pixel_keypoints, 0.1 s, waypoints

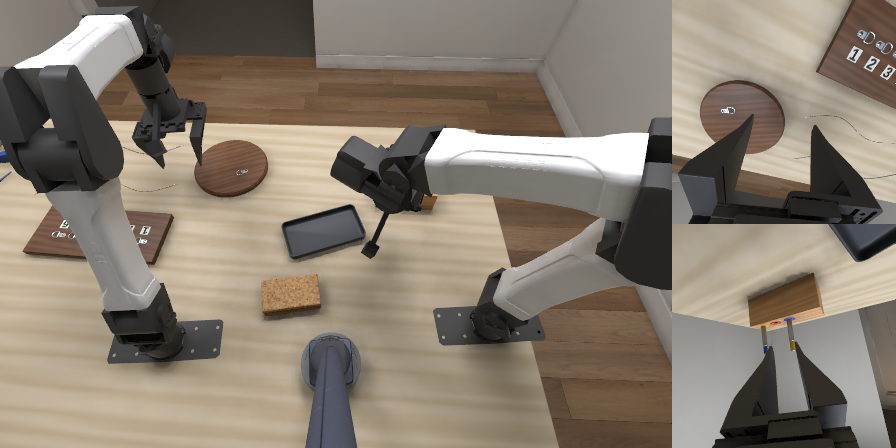R 133 -60 646, 34 -30 89, -92 -32 24, 28. L -326 -131 691, 0 57 82, -99 9 -6, 75. Camera 631, 0 -53 -85

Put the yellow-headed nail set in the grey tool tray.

R554477504578459503555448503
